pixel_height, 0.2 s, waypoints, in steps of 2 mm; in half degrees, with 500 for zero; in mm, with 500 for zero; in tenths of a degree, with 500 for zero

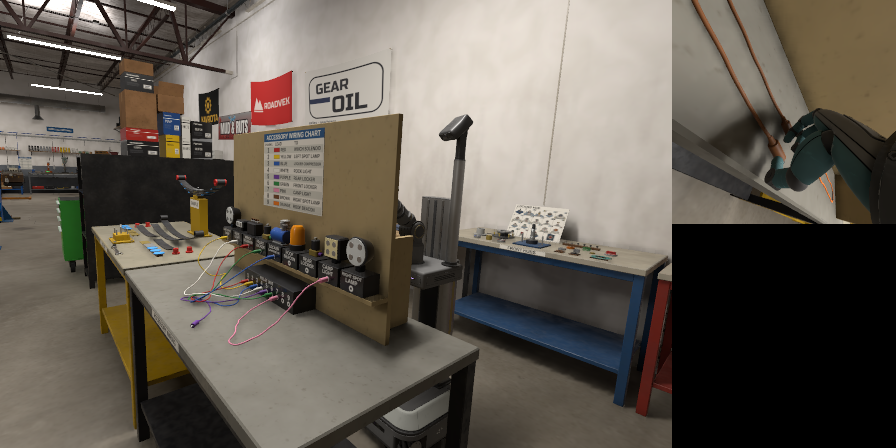R 44 493 1415, -18 91 37, -90 0 -44, 14, tips 14 21 90, 14 58 91, 5 37 63. Base. Camera 1383, 1 15 99, 100 -4 0

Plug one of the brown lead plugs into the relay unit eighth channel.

R341292440500500500499t500500500i499500500m500500500 B500500500
